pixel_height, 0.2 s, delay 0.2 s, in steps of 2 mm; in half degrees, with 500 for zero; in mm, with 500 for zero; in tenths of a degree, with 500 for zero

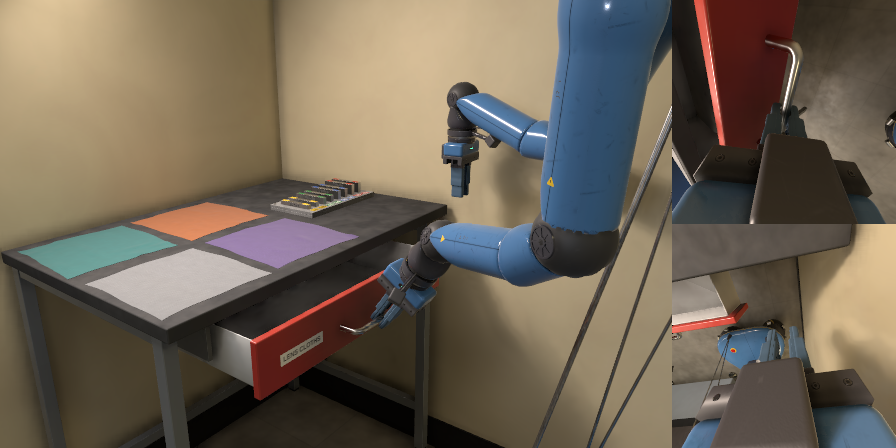R 296 338 1360, 0 100 0, 62 0 79, 18. L 77 504 1016, -45 82 36, 64 58 -51, 12. Base. Camera 1210, -1 29 96, 100 3 0

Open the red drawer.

R459190436 L399323352499501500489 B500500500
